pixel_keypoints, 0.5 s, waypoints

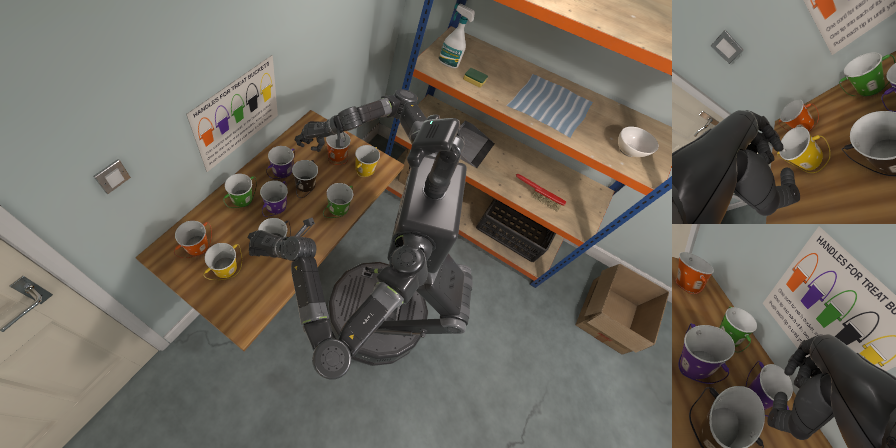R -112 -292 1470, -32 47 82, -94 -25 -22, 13, tips 17 27 106, 17 67 108, 7 44 74, -10 40 66, -21 39 59. L -240 80 1235, -29 39 87, 85 53 5, 13, tips 17 -27 107, 17 -67 108, 6 -44 74, -10 -40 66, -21 -39 59. Base. Camera 2143, 7 -52 -85

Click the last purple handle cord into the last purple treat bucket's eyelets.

done
